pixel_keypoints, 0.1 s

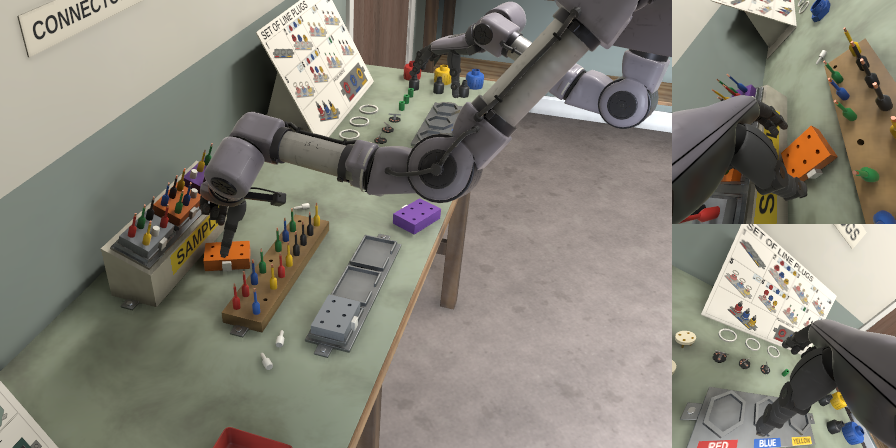R 234 -336 1644, -19 73 65, -74 -54 39, 96, tips 15 -12 123, 26 105 124, 5 106 125, -16 106 122, -40 102 103. L -199 18 1263, -24 82 53, 9 56 -82, 79, tips 15 0 125, 25 -94 126, 5 -93 125, -11 -40 66, -27 -38 60. Base. Camera 786, 0 -83 -56

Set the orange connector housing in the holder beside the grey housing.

R613217500 L401433502t500500499i500500500m500500500r500500500l500500499
